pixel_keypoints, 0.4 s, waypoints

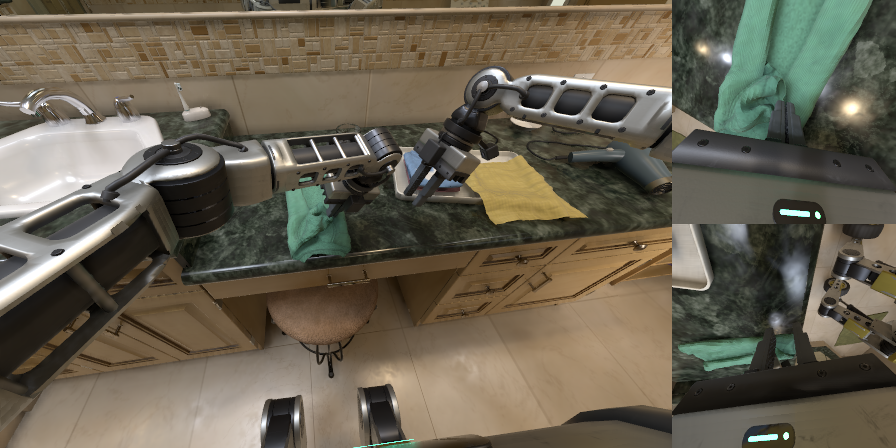R 167 -60 491, -38 72 59, 34 70 -63, 25. L -8 -29 562, -39 45 80, 89 -3 46, 1. Base. Head -6 48. Camera 434, 0 -67 -74

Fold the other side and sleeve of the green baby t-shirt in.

L520440506499483502495483508 B500500500 E500499
